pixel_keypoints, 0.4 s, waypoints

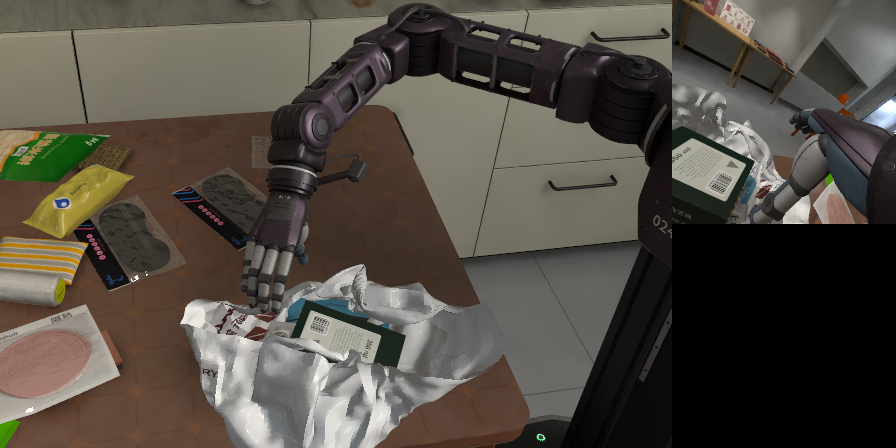R -60 78 1043, -2 90 43, -27 41 -87, 81, tips 12 -23 96, 18 102 97, 4 102 98, -11 103 95, -23 97 79. Base. Camera 1720, 6 -75 -65

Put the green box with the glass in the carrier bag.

R410455489435550494403613499t500500500m500500500r500501499l499502498 B500500500
